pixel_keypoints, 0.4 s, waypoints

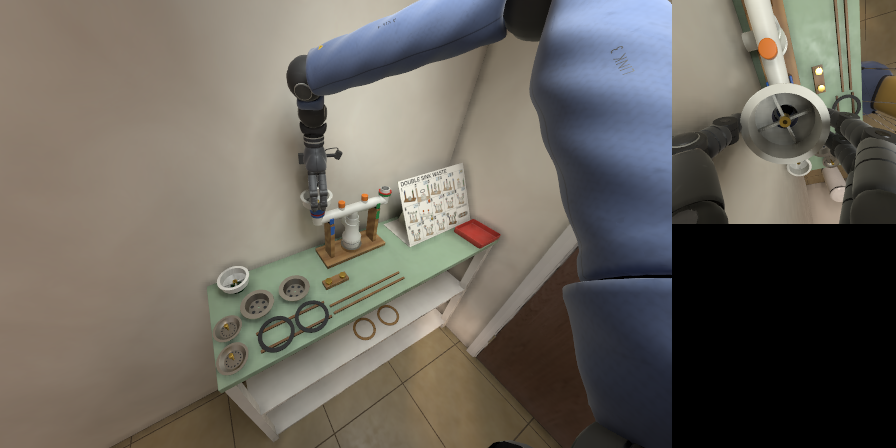R -66 -95 769, -1 78 62, 18 62 -77, 96, tips 0 -61 176, 15 57 178, -15 58 178. Base. Head -8 38. Camera 719, 0 -78 -62

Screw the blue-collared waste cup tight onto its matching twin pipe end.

R479408500489448485471467517t500510500i500491500m500490500 B500500500 E501500
